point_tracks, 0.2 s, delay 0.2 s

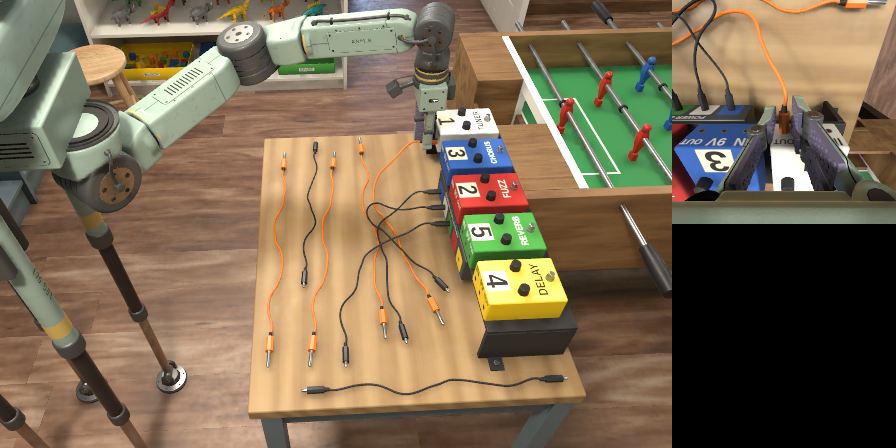R 190 -183 1163, 6 68 73, -4 -73 68, 19. Base. Camera 843, 0 -68 -73
0: (429.1, 87.4, 1.075)
1: (426.5, 142.0, 1.150)
2: (423.7, 130.6, 1.176)
base: (0.000, 0.000, 0.000)

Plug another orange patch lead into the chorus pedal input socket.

0: (421.2, 71.6, 1.058)
1: (419.3, 127.9, 1.133)
2: (416.2, 116.9, 1.158)
